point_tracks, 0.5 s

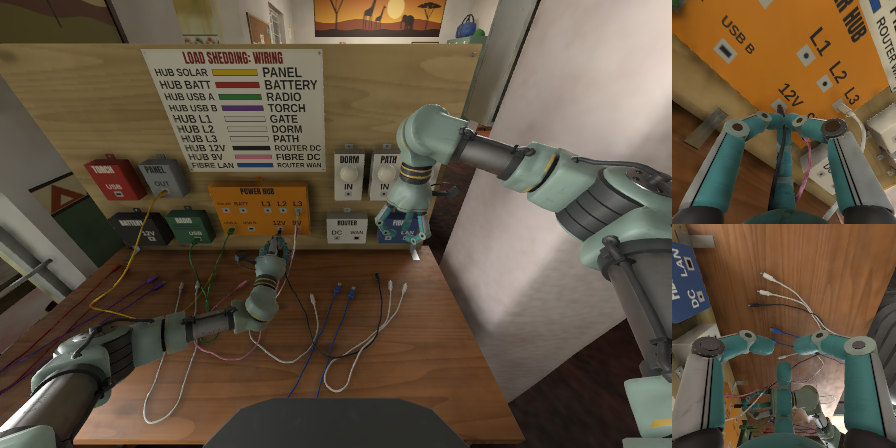R 159 28 543, 0 81 59, -50 51 -70, 26, tips 0 -21 133, 18 10 133, -18 10 133. L -190 50 729, 1 -70 71, 18 -70 -69, 1, tips 0 9 145, 7 -4 144, -7 -4 144. Base. Head 0 36. Camera 610, 0 -81 -59
0: (410.2, 190.2, 0.472)
1: (403.3, 229.4, 0.558)
2: (397.8, 239.8, 0.527)
3: (0.000, -0.021, 0.133)
4: (0.018, 0.010, 0.133)
5: (-0.018, 0.010, 0.133)
10: (268.4, 269.8, 0.643)
11: (276.6, 236.2, 0.721)
12: (276.7, 240.5, 0.736)
13: (0.000, 0.009, 0.145)
14: (0.007, -0.004, 0.144)
15: (-0.007, -0.004, 0.144)
base: (0.000, 0.000, 0.000)
head: (0.001, 0.628)

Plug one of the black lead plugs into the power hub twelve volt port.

0: (410.4, 190.0, 0.471)
1: (403.4, 229.4, 0.558)
2: (397.9, 239.8, 0.526)
3: (0.000, -0.020, 0.132)
4: (0.018, 0.010, 0.132)
5: (-0.018, 0.011, 0.133)
10: (269.3, 266.8, 0.652)
11: (277.3, 234.1, 0.731)
12: (277.3, 238.1, 0.744)
13: (0.000, -0.002, 0.138)
14: (-0.008, 0.004, 0.134)
15: (0.008, 0.005, 0.134)
